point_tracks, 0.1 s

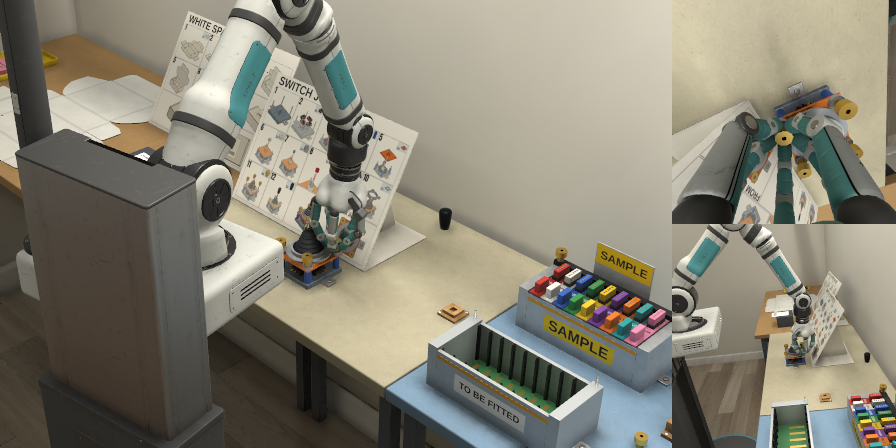R 1 32 2179, -11 85 52, -82 -37 43, 17, tips 0 -17 147, 15 -6 147, 10 13 147, -9 14 147, -16 -5 147. Base. Camera 2034, 0 -86 -52
0: (341.8, 186.8, 2.117)
1: (343.0, 242.4, 2.171)
2: (327.6, 235.4, 2.188)
3: (0.000, -0.017, 0.147)
4: (0.015, -0.006, 0.147)
5: (0.010, 0.013, 0.147)
6: (-0.009, 0.014, 0.147)
7: (-0.016, -0.005, 0.147)
base: (0.000, 0.000, 0.000)

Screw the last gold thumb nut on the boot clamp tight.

0: (341.6, 186.8, 2.117)
1: (338.0, 241.6, 2.172)
2: (332.5, 236.3, 2.187)
3: (0.000, -0.007, 0.141)
4: (0.002, 0.000, 0.138)
5: (0.001, 0.002, 0.139)
6: (-0.001, 0.001, 0.138)
7: (-0.002, -0.002, 0.138)
